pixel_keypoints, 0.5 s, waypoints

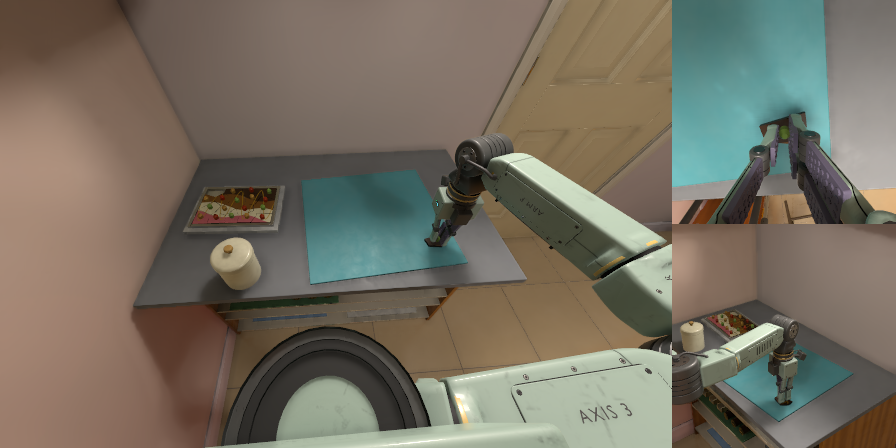R 268 30 629, 0 63 77, 100 0 -1, 11. Base. Camera 541, 0 -64 -77

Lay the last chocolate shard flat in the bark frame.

R606444455585497462595497462 B500500500
